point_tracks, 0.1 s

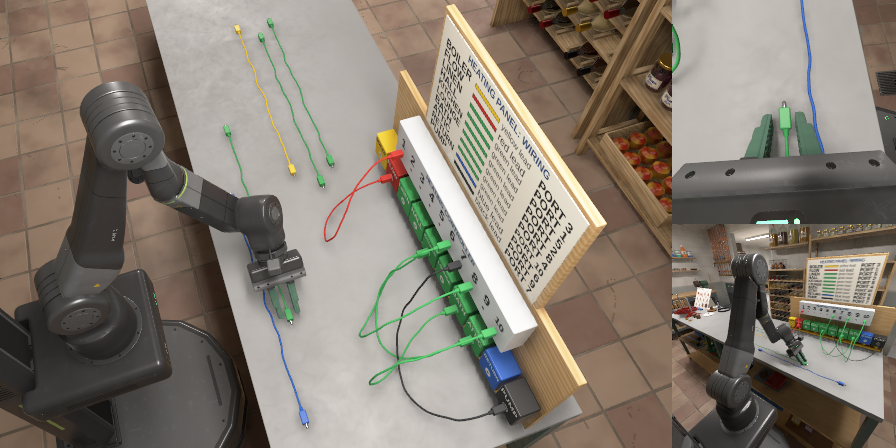R -103 182 1249, 22 90 38, -94 30 -18, 26. Base. Camera 1178, 0 -52 -85
0: (272.4, 259.0, 1.204)
1: (297.0, 304.9, 1.253)
2: (276.6, 311.8, 1.245)
base: (0.000, 0.000, 0.000)

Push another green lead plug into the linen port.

0: (272.6, 259.1, 1.203)
1: (291.2, 307.0, 1.250)
2: (282.2, 310.0, 1.247)
